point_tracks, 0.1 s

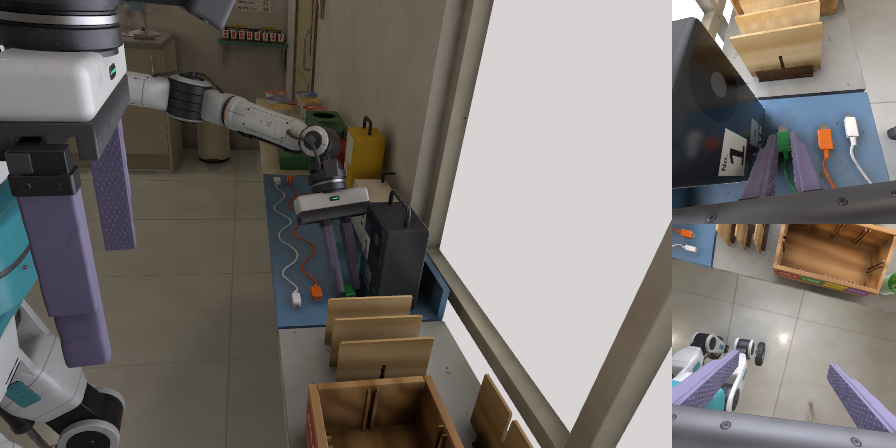R -171 43 341, -8 88 46, 25 47 -85, 128. L 20 107 815, 19 98 -8, -95 16 -26, 18. Base. Camera 488, 8 -88 -46
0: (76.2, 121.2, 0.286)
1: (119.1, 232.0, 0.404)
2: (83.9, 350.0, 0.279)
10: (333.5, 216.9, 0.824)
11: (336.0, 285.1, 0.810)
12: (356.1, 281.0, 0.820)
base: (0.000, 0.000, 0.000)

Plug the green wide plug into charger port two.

10: (333.3, 217.1, 0.824)
11: (340.5, 284.4, 0.812)
12: (351.3, 282.1, 0.817)
